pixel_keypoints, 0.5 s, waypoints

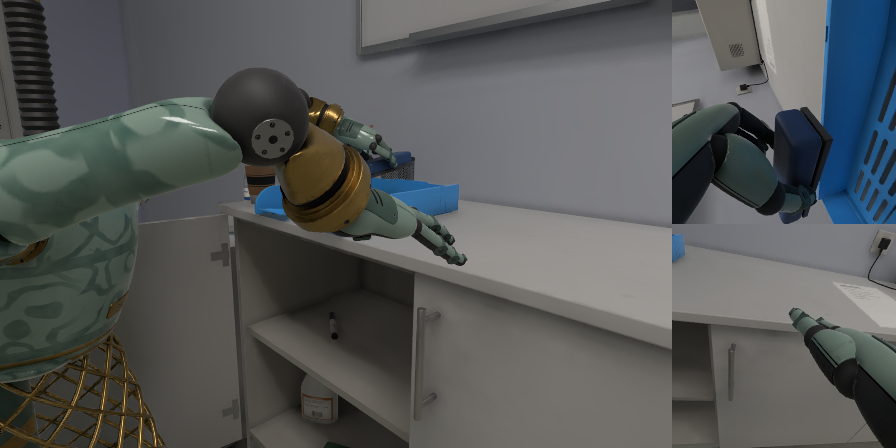R 31 44 403, -10 70 70, 97 -9 22, 24, tips 47 87 63, 23 120 81, 4 127 88. L 93 -116 818, 62 49 62, -67 -9 74, 23, tips 12 -13 104, 12 -60 105, 5 -38 53. Camera 508, -1 -98 -22

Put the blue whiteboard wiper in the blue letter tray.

R555418499506573498555564500t500500500i500500500m500503495 L520380569541444554552446571t501484497i502514497m500500500
